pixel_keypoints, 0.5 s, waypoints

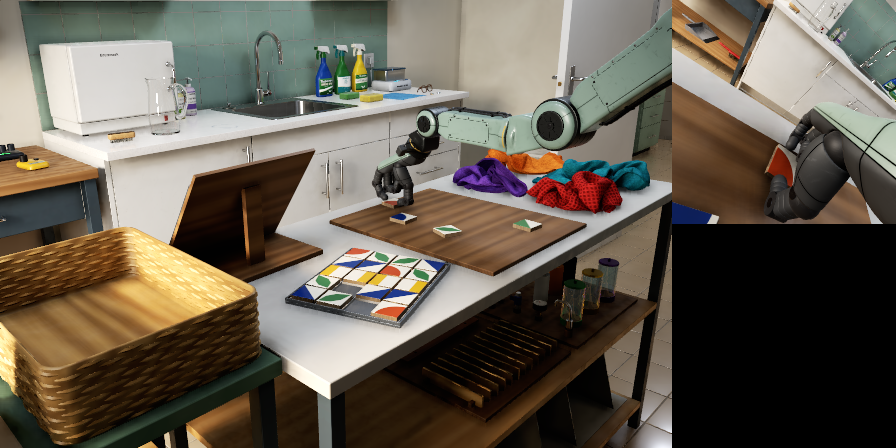R 151 -54 1607, 2 95 33, -60 -25 76, 26, tips 22 24 130, 22 85 130, 8 53 87, -13 49 78. Base. Camera 488, -2 -95 -32

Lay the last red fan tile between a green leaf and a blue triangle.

R555384475558454480550450472t500505498i501494499m500500492r500501494 B500500500
